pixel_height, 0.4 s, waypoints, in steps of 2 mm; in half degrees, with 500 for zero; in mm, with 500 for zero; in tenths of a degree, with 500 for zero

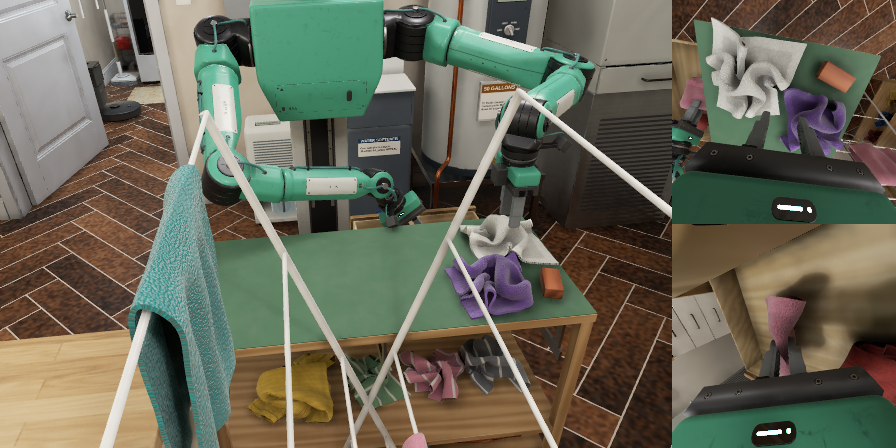R 201 783 1196, 60 79 5, -79 61 -7, 13. L 331 570 937, 0 100 0, 8 0 -100, 41. Base. Camera 1531, -2 53 85, 100 4 0

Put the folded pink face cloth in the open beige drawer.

R417238369499500507495 L509214480501500500500 B500500500
